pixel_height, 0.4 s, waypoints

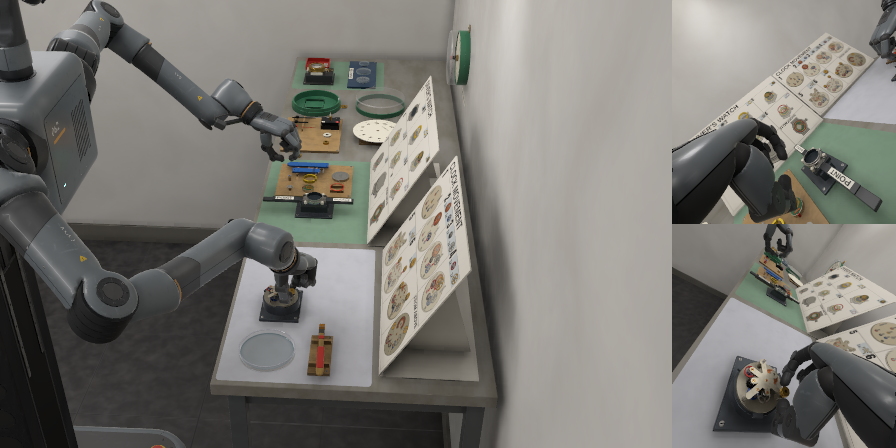R -83 1045 1326, 1 100 0, 45 0 89, 8, tips 17 28 107, 25 61 108, 6 45 65, -13 42 58. L -114 977 1788, 35 93 -14, -86 37 35, 9, tips 17 -28 107, 26 -64 109, 6 -43 74, -13 -40 66. Base. Camera 1092, 0 55 84, 100 -1 0

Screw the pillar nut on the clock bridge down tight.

R293292047500410500499t500500499i500502500m500499508r500498507 L288160114501501501501t500500500i500501500m500500499r500500500 B500500500
